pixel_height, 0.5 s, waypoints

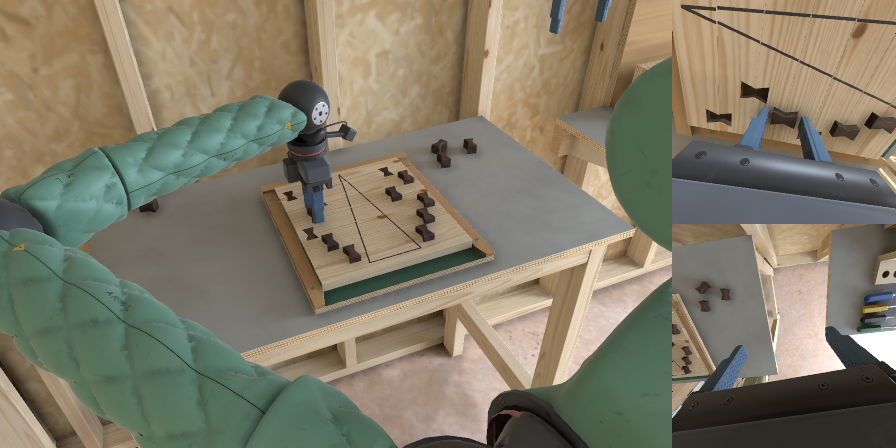R 463 362 1104, 0 100 0, 90 0 44, 110. L -79 592 827, 0 100 0, 34 0 -94, 43. Camera 641, -4 61 79, 100 6 0

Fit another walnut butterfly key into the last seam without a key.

R578020278500500500500 L355179068500500500501
